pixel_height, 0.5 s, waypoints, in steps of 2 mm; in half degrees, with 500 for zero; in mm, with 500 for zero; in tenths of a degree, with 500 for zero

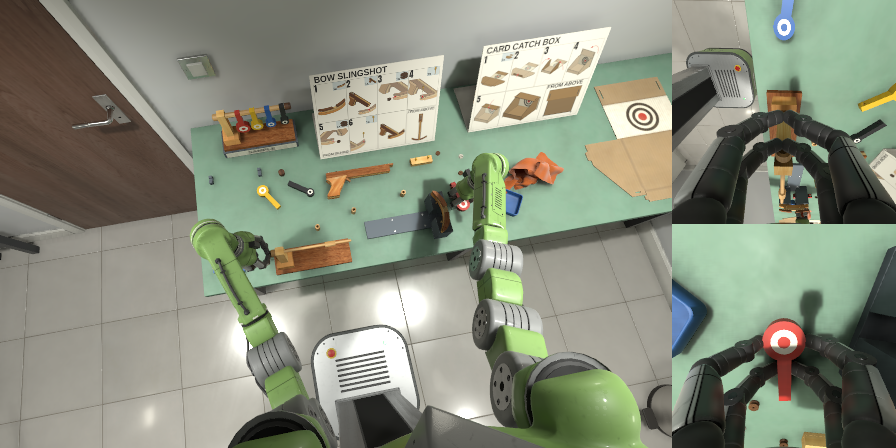R 433 1186 440, 1 100 0, -94 1 -35, 40, tips 18 -28 146, 18 29 146, -18 13 146, -18 -13 146. L -213 1051 214, 27 96 5, -18 0 98, 0, tips 19 6 146, 18 -7 146, -18 -8 146, -18 5 146. Base. Camera 2052, 0 96 28, 100 0 0

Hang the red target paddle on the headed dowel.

R463195452500501501485t500517495i500475492m500475487r500525487 L260255501500500500500t500498499i500503498m500503499r500496499 B500500500
